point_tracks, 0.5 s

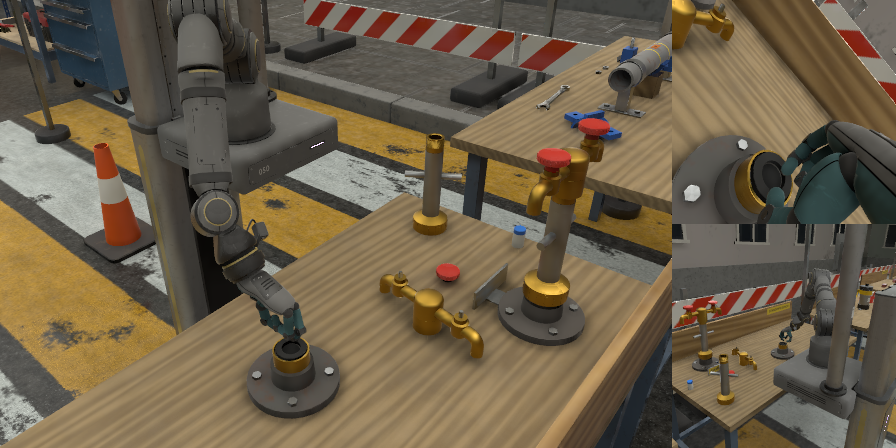R -84 173 933, 3 85 53, 77 32 -55, 8, tips 14 25 91, 15 54 92, 5 36 62. Base. Camera 727, -3 -85 -53
0: (274.9, 272.3, 0.869)
1: (274.7, 330.5, 0.940)
2: (287.5, 338.0, 0.925)
3: (0.014, 0.025, 0.091)
4: (0.015, 0.054, 0.092)
5: (0.005, 0.036, 0.062)
base: (0.000, 0.000, 0.000)

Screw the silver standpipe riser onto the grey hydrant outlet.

0: (315.8, 203.0, 0.900)
1: (310.8, 266.7, 0.966)
2: (327.6, 268.3, 0.961)
3: (0.015, 0.025, 0.091)
4: (0.015, 0.053, 0.092)
